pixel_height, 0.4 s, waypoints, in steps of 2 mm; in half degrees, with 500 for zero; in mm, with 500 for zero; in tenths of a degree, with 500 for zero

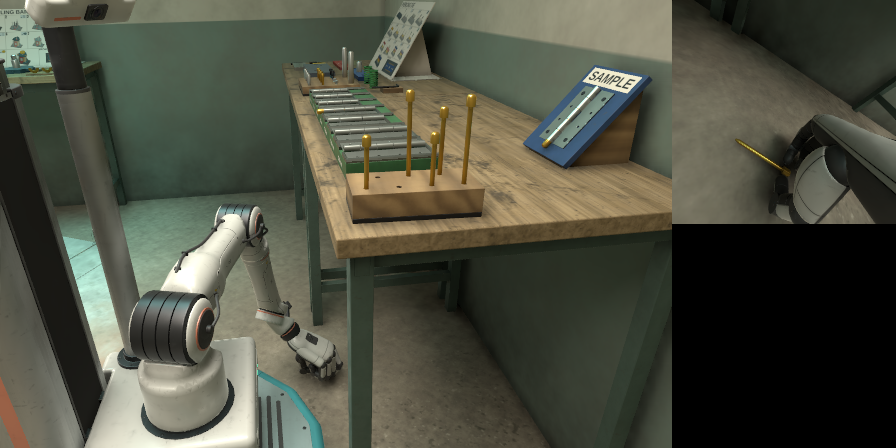R -77 1120 1193, 0 100 0, 99 0 -17, 10, tips 25 44 154, 25 89 157, 9 62 105, -14 57 94, -30 56 85. Base. Camera 1118, -1 43 90, 100 2 0

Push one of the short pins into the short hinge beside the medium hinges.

R318376000500500500501t500499501i500501500m500500500r500501499l500500499 B500500500
